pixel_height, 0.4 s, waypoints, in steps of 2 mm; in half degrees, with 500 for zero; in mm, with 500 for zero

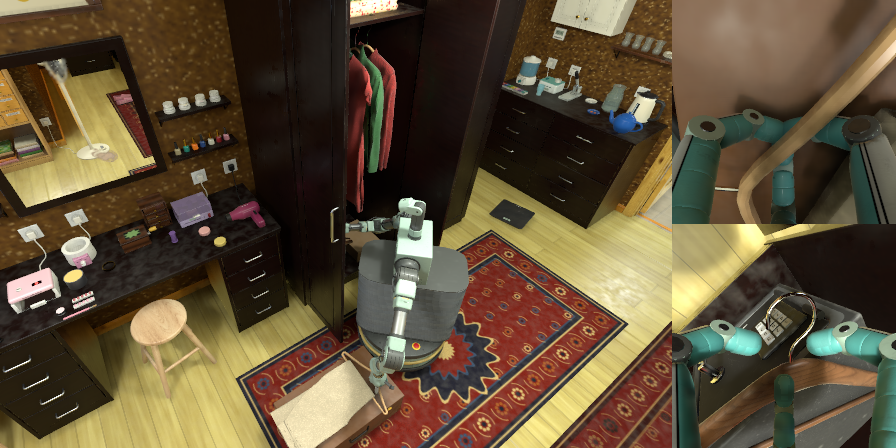R -80 1850 1784, -41 91 -4, -78 -32 54, 40, tips 0 -28 133, 24 14 133, -24 14 133. L 229 2094 1011, 5 100 1, -23 2 -97, 0, tips 0 5 133, 5 -4 133, -5 -4 132. Camera 2275, 0 67 75, 100 0 0

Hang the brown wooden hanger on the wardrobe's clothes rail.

R331246219511493562508t500495501i505502501m495503501 L377386090500500500520t500481483i476514474m522514476
